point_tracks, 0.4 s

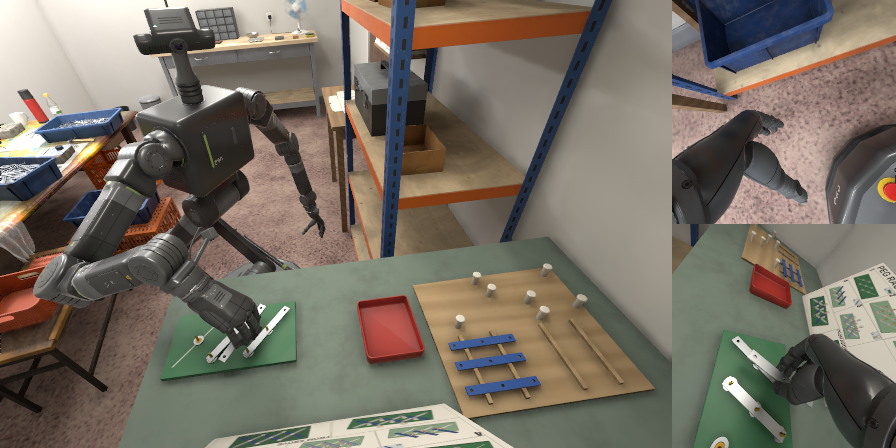R -189 217 632, 6 76 65, 95 16 -28, 12, tips 15 33 125, 21 60 126, 4 60 125, -12 57 122, -27 55 109. L -129 57 1689, -38 87 31, -81 -15 -57, 96, tips 15 12 123, 21 -106 124, 4 -106 125, -13 -107 122, -28 -104 102. Base. Camera 1472, -6 -76 -65
0: (227.7, 291.4, 0.554)
1: (237.8, 324.8, 0.636)
2: (251.2, 328.7, 0.627)
3: (0.015, 0.033, 0.125)
4: (0.021, 0.060, 0.126)
5: (0.004, 0.060, 0.125)
6: (-0.012, 0.057, 0.122)
7: (-0.027, 0.055, 0.109)
10: (319.7, 214.2, 1.651)
11: (302.7, 231.7, 1.656)
12: (320.5, 234.5, 1.721)
13: (0.015, 0.012, 0.123)
14: (0.021, -0.106, 0.124)
15: (0.004, -0.106, 0.125)
16: (-0.013, -0.107, 0.122)
17: (-0.028, -0.104, 0.102)
base: (0.000, 0.000, 0.000)

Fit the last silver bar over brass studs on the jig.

0: (227.9, 291.1, 0.555)
1: (240.4, 325.3, 0.635)
2: (248.7, 327.7, 0.629)
3: (0.015, 0.042, 0.123)
4: (0.021, 0.055, 0.125)
5: (0.004, 0.058, 0.125)
6: (-0.012, 0.054, 0.121)
10: (319.7, 214.3, 1.651)
11: (302.7, 231.7, 1.656)
12: (320.5, 234.6, 1.722)
base: (-0.051, 0.013, -0.112)
